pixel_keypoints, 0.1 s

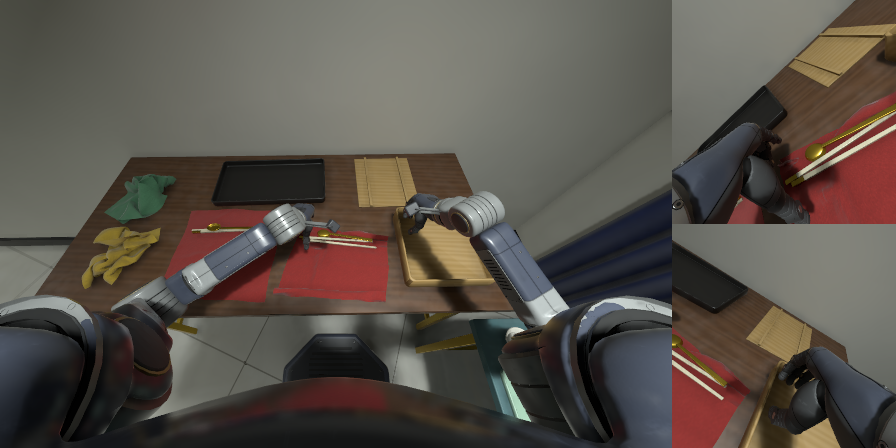R 212 -5 645, -15 53 83, 1 -84 54, 39, tips 15 20 125, 21 74 125, 4 74 125, -13 75 122, -27 76 110. L -85 18 708, 0 54 84, -8 84 -54, 71, tips 15 12 123, 15 -104 124, 6 -44 75, -10 -40 69, -21 -38 63. Base. Head 0 57. Camera 673, 0 -54 -84

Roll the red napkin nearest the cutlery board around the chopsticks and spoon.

R593457500574511496570482504t500500500i500499500m500499500r500500500l500500500 L468473500470523505474491495t500488501i500507501m500501500r500500497l500499497 B500500500
